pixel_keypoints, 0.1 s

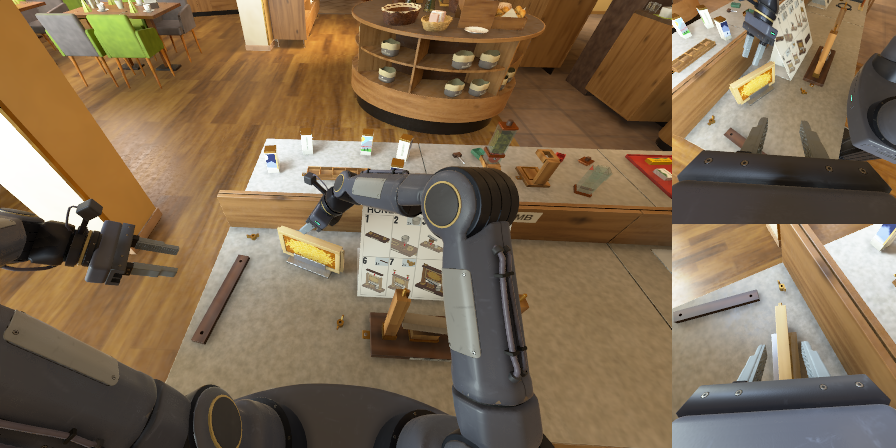R -80 -2 809, -53 36 77, 41 -69 60, 50. L -339 75 562, 73 25 64, 31 71 -63, 46. Base. Camera 1584, 0 -67 -75

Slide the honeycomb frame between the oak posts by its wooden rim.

R493477511 L260536500334573500336535500 B500500500
